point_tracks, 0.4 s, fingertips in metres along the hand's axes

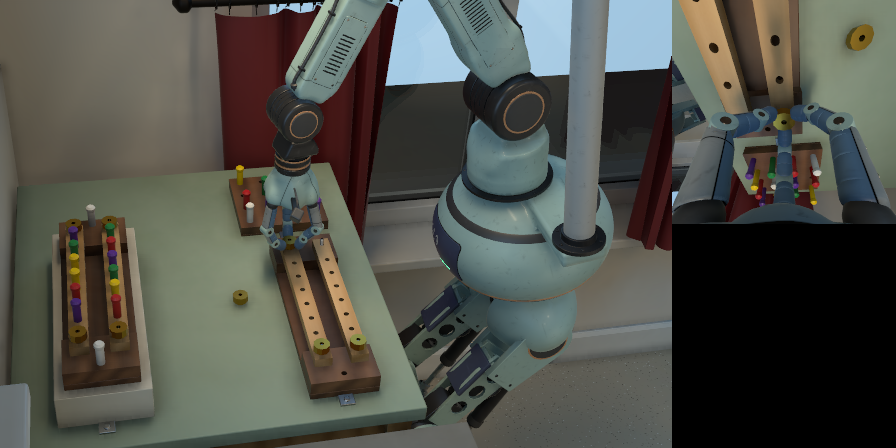R -81 26 1805, -6 81 59, -92 -27 28, 18, tips 0 -17 145, 16 8 145, -14 9 145. Base. Camera 1155, 5 -81 -59
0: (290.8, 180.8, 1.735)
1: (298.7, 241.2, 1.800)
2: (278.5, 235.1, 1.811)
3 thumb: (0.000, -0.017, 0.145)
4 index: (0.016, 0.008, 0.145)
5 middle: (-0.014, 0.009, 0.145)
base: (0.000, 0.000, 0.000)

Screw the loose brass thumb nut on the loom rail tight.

0: (290.7, 181.1, 1.734)
1: (292.8, 241.5, 1.798)
2: (284.3, 235.0, 1.812)
3 thumb: (0.000, 0.004, 0.133)
4 index: (-0.015, -0.003, 0.125)
5 middle: (0.013, -0.010, 0.124)
